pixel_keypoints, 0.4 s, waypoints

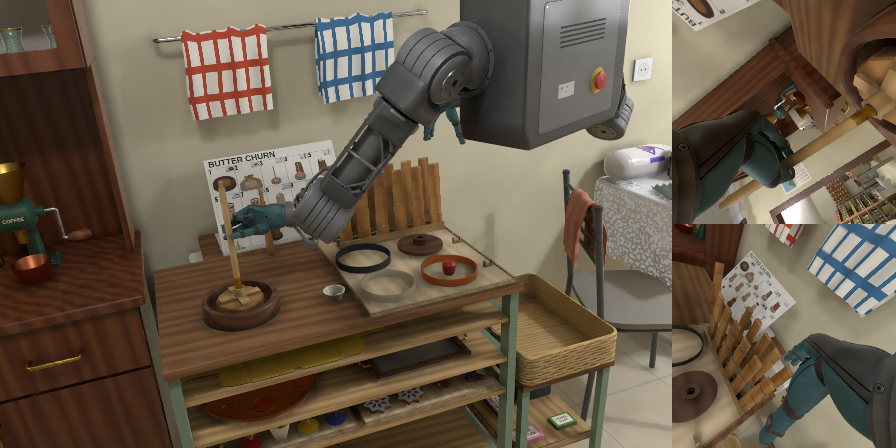R 313 -248 1704, 9 92 38, -75 -19 63, 96, tips 15 -12 123, 21 106 124, 4 106 125, -13 107 122. L -252 24 1410, -67 33 -66, 74 19 -65, 10, tips 15 -32 124, 24 -58 125, 7 -58 125, -11 -43 56. Base. Camera 749, -8 -92 -38

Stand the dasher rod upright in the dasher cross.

R606309500t500500500i500500500r500500500 L432491501398516503393515499t500481494i498508497m499511494r500500500 B500500500
